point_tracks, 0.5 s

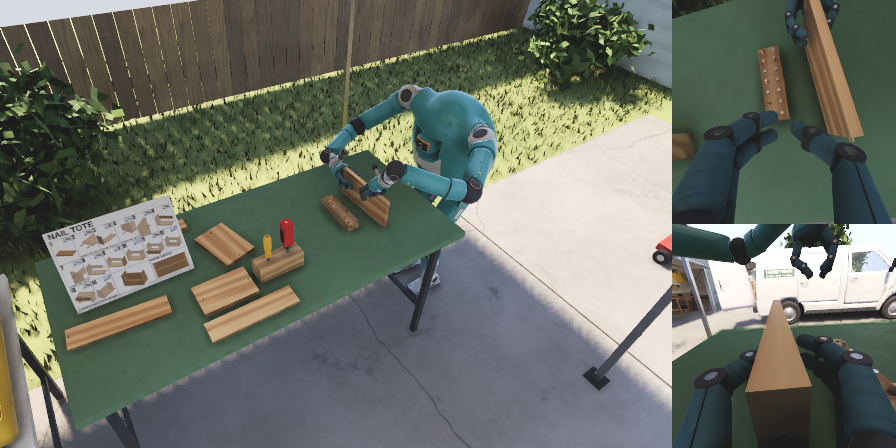R 84 -184 2048, 54 61 -58, -84 34 -43, 28, tips 0 -23 146, 12 22 147, -12 22 147. L 129 -115 1829, -36 33 87, 90 -10 42, 13, tips 0 16 145, 12 -15 146, -12 -14 146. Base. Camera 1359, 5 -73 -68
0: (339.1, 168.0, 2.118)
1: (358.0, 180.6, 2.059)
2: (349.2, 183.9, 2.038)
3: (0.000, -0.023, 0.146)
4: (0.012, 0.022, 0.147)
5: (-0.012, 0.022, 0.147)
10: (380.2, 182.3, 1.724)
11: (370.5, 194.3, 1.836)
12: (363.3, 194.9, 1.822)
13: (0.000, 0.016, 0.145)
14: (0.012, -0.015, 0.146)
15: (-0.012, -0.014, 0.146)
base: (0.000, 0.000, 0.000)

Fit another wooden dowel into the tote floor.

0: (339.1, 168.1, 2.119)
1: (357.9, 180.7, 2.059)
2: (349.2, 183.9, 2.038)
4: (0.012, 0.022, 0.146)
5: (-0.012, 0.023, 0.147)
10: (367.0, 177.5, 1.771)
11: (361.0, 198.1, 1.864)
12: (353.5, 198.0, 1.852)
15: (-0.012, -0.015, 0.146)
